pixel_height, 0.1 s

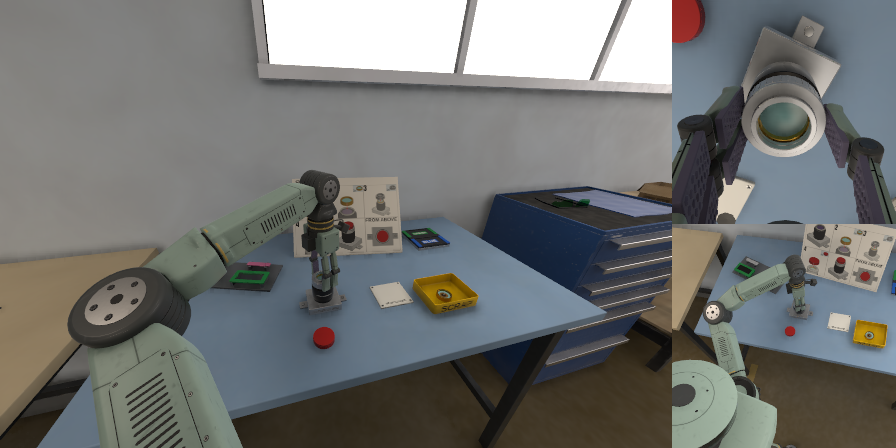R -37 382 487, 0 100 0, -62 0 79, 56. Base. Camera 476, 0 42 91, 100 0 0

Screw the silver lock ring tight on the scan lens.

R321275092500553500491 B500500500
